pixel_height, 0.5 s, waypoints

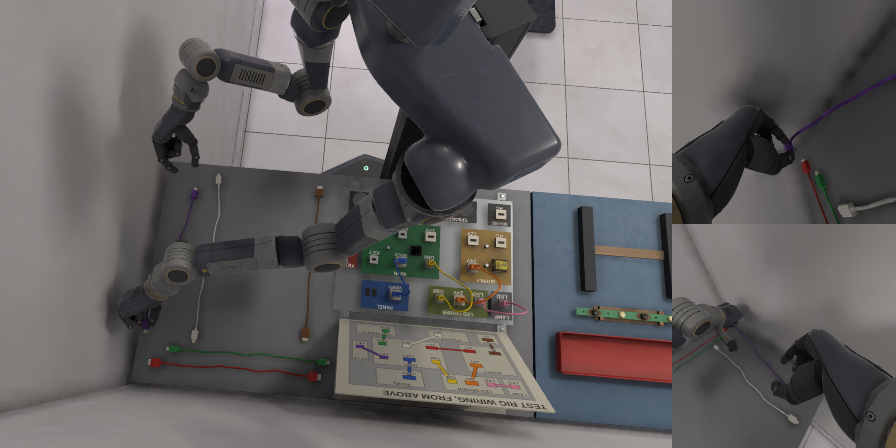R -333 982 379, 19 80 -57, -96 2 -28, 17, tips 15 24 124, 15 70 126, 6 43 74, -10 41 66, -22 39 60. L -440 1121 40, -6 78 -62, 100 4 -4, 2, tips 15 -35 124, 16 -59 125, 6 -44 67, -10 -41 59, -21 -40 53. Base. Camera 1206, 1 97 24, 100 -1 0

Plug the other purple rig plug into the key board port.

R183170189539511502499t500500500i500500500m500500500r500500500l500500500 L141314105533473504498t501493498i501506498m500500499r499499500l500500500 B500500500
